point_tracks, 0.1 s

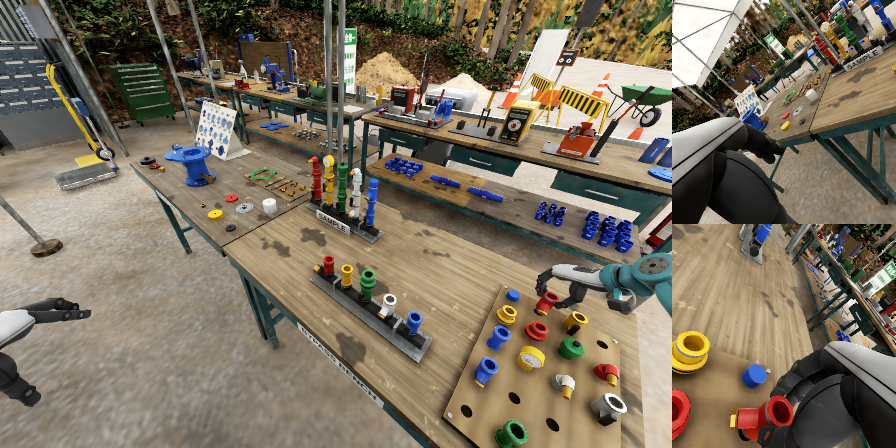R 566 194 651, 0 79 61, -31 -58 75, 25, tips 16 26 124, 24 67 125, 7 66 125. L -431 197 382, -1 60 80, 3 80 -60, 96, tips 15 12 123, 21 -106 124, 4 -106 125. Base. Head -8 38. Camera 620, 0 -79 -61
0: (577.6, 265.4, 0.577)
1: (558.7, 303.8, 0.634)
2: (542.1, 290.0, 0.668)
3: (0.016, 0.026, 0.124)
4: (0.024, 0.067, 0.125)
5: (0.007, 0.066, 0.125)
10: (-35.6, 331.0, 0.287)
11: (29.4, 396.8, 0.347)
12: (78.3, 312.8, 0.417)
13: (0.015, 0.012, 0.123)
14: (0.021, -0.106, 0.124)
15: (0.004, -0.106, 0.125)
base: (0.000, 0.000, 0.000)
head: (-0.139, 0.661)

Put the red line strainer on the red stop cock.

0: (574.0, 251.5, 0.558)
1: (551.8, 290.1, 0.620)
2: (540.6, 281.0, 0.643)
3: (0.016, 0.040, 0.121)
4: (0.023, 0.060, 0.124)
5: (0.006, 0.059, 0.123)
10: (-36.1, 331.2, 0.286)
11: (29.1, 397.0, 0.347)
12: (78.0, 312.9, 0.417)
head: (-0.138, 0.661)
